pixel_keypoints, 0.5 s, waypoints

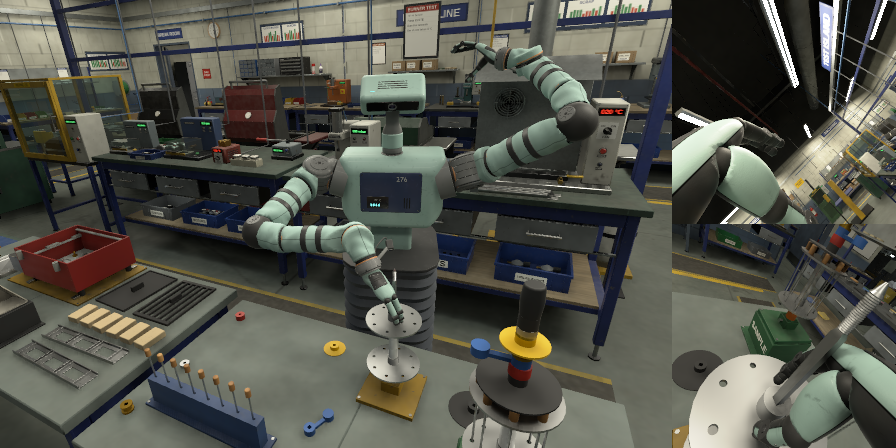R 139 217 922, 31 85 43, 24 37 -90, 39, tips 13 14 105, 20 65 106, 6 66 106. L 401 -506 1211, -67 28 69, 41 91 3, 81, tips 13 10 103, 18 -89 104, 3 -90 105. Base. Camera 812, -4 -92 -39

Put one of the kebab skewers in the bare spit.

R524558475535609474543628480t499503500i500496500m499495500 L660228500630284500617240500t500500500i500500500 B500501500
